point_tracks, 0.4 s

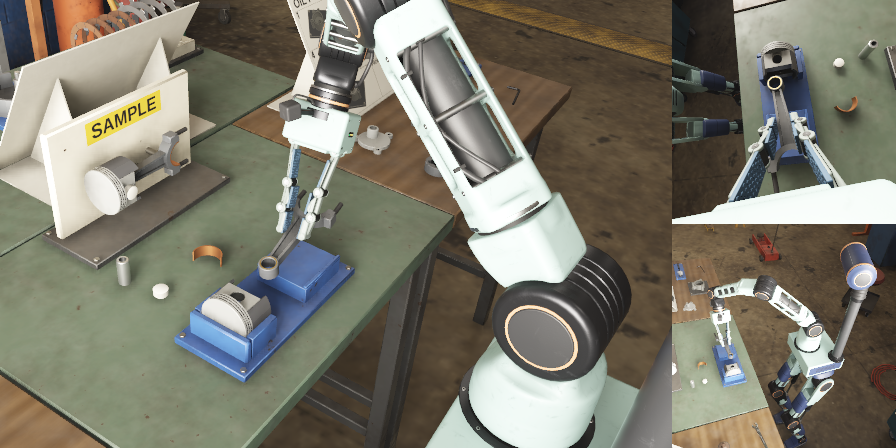R -61 -3 1111, -27 94 20, -89 -32 31, 23. Base. Camera 788, 9 -80 -59
0: (315.4, 145.6, 1.087)
1: (307.5, 225.8, 1.104)
2: (282.8, 216.8, 1.117)
base: (0.000, 0.000, 0.000)

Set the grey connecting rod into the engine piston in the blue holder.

0: (314.3, 170.2, 1.093)
1: (297.0, 245.8, 1.118)
2: (286.4, 240.9, 1.126)
